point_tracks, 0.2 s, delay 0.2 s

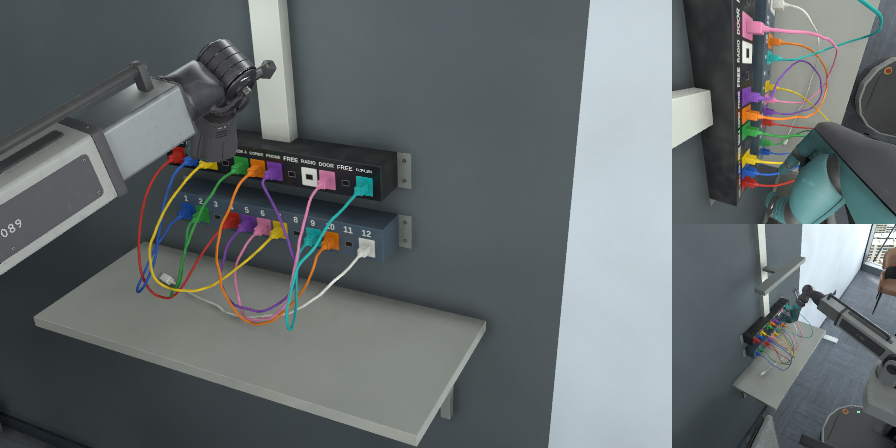R -220 -155 1323, -47 -19 86, 16 94 29, 9, tips 15 28 122, 15 68 123, 6 36 87, -9 31 78, -18 32 70. Base. Camera 820, -5 -89 -46
0: (230.1, 138.3, 1.220)
1: (203.1, 123.1, 1.319)
2: (206.7, 140.0, 1.328)
3: (0.015, 0.028, 0.122)
4: (0.015, 0.068, 0.123)
5: (0.006, 0.036, 0.087)
6: (-0.009, 0.031, 0.078)
7: (-0.018, 0.032, 0.070)
base: (0.000, 0.000, 0.000)

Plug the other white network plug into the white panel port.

0: (196.9, 110.4, 1.238)
1: (165.9, 113.5, 1.336)
2: (174.0, 129.0, 1.343)
3: (0.015, 0.027, 0.122)
7: (-0.017, 0.033, 0.071)
